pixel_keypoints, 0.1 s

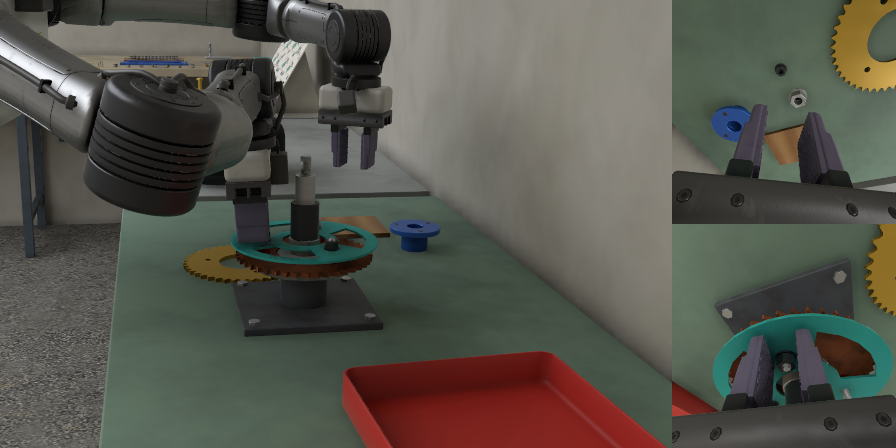R -103 6 1130, 5 96 27, -5 -27 96, 23. L 26 -95 1311, -3 96 27, -95 -11 30, 30. Base. Camera 418, 3 -96 -27

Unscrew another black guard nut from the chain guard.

R413361508410509506426497503 L520276500 B500500500
